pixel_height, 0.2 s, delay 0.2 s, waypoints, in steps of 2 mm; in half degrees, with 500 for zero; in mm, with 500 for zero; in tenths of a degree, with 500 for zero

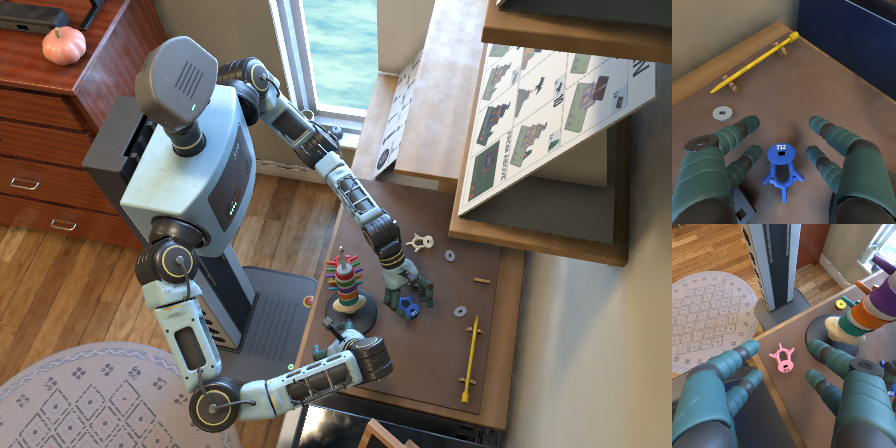R -115 1322 446, -42 81 41, 69 0 72, 49, tips 19 -33 131, 19 32 131, -19 32 131, -19 -33 131. L 80 1417 568, 35 75 -56, -85 0 -53, 50, tips 19 33 131, 19 -33 131, -19 -33 131, -19 33 131. Base. Camera 2257, -7 87 50, 100 8 0

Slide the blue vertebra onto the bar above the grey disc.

R331343468500500500501i500500500m500500500r500500499 L414311402497492497499t500499500i500500500m500500500r500500500 B500500500
